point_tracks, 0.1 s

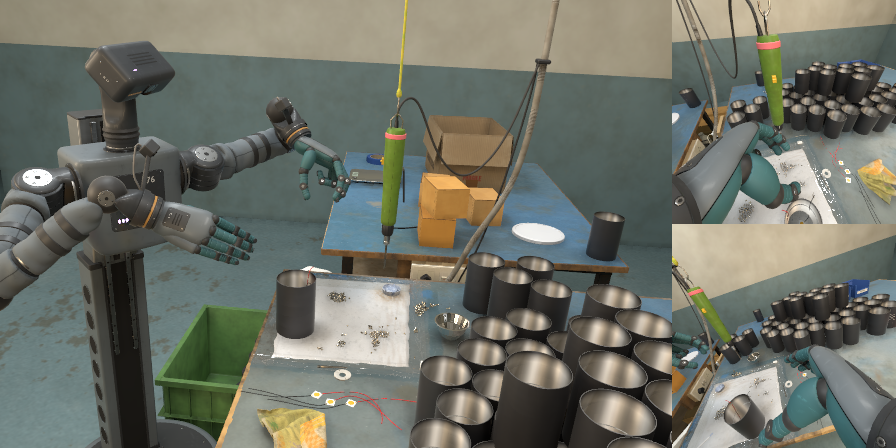R -206 22 1099, 41 33 85, 85 20 -49, 96, tips 15 -12 123, 21 106 124, 4 106 125, -13 107 122, -28 104 102. L -31 -64 1280, -4 98 -20, -100 -4 3, 48, tips 15 -15 124, 24 -78 125, 6 -79 125, -10 -40 66, -21 -39 60. Camera 739, 4 -93 -37
0: (183.7, 212.7, 0.997)
1: (201.4, 228.3, 1.128)
2: (248.6, 241.3, 1.071)
3: (0.015, -0.012, 0.123)
4: (0.021, 0.106, 0.124)
5: (0.004, 0.106, 0.125)
6: (-0.013, 0.107, 0.122)
7: (-0.028, 0.104, 0.102)
10: (323.2, 140.8, 1.304)
11: (305.1, 192.9, 1.281)
12: (336.4, 194.0, 1.279)
13: (0.015, -0.015, 0.124)
14: (0.024, -0.078, 0.125)
15: (0.006, -0.079, 0.125)
16: (-0.010, -0.040, 0.066)
17: (-0.021, -0.039, 0.060)

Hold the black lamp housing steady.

0: (197.2, 230.6, 1.023)
1: (212.3, 242.6, 1.154)
2: (259.3, 256.7, 1.099)
10: (329.0, 161.5, 1.278)
11: (313.9, 215.5, 1.267)
12: (334.3, 217.1, 1.263)
13: (0.016, -0.027, 0.122)
14: (0.023, -0.072, 0.125)
15: (0.007, -0.074, 0.124)
16: (-0.010, -0.040, 0.064)
17: (-0.021, -0.039, 0.058)
